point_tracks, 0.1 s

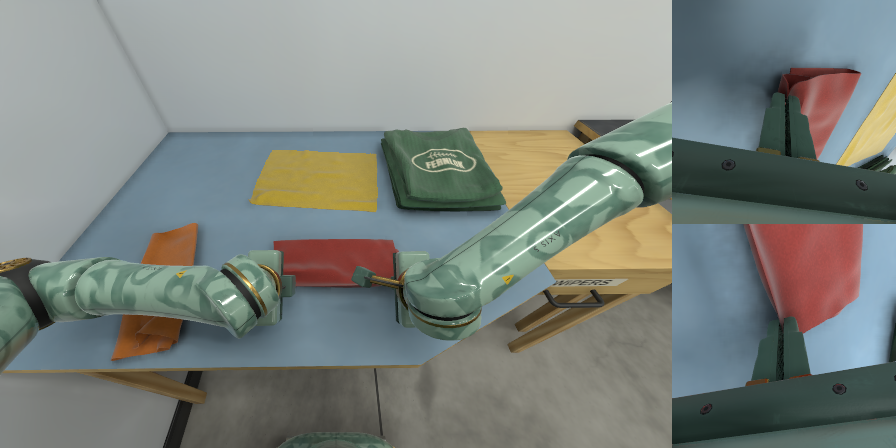R 120 117 488, 0 17 99, -1 -99 17, 3. L -112 114 490, 0 16 99, -1 -99 16, 2. Base. Head 0 49. Camera 1290, 0 -66 -75
0: (415.9, 287.7, 0.369)
1: (396.3, 288.1, 0.486)
2: (395.7, 276.3, 0.490)
10: (260.3, 286.6, 0.372)
11: (278.4, 275.1, 0.492)
12: (278.1, 286.3, 0.489)
base: (0.000, 0.000, 0.000)
head: (0.002, 0.850)

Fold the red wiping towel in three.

0: (416.0, 287.9, 0.367)
1: (396.6, 289.0, 0.483)
2: (395.9, 276.2, 0.487)
10: (260.1, 285.9, 0.369)
11: (278.3, 275.5, 0.489)
12: (278.0, 285.9, 0.486)
base: (0.000, 0.000, -0.001)
head: (0.004, 0.850)
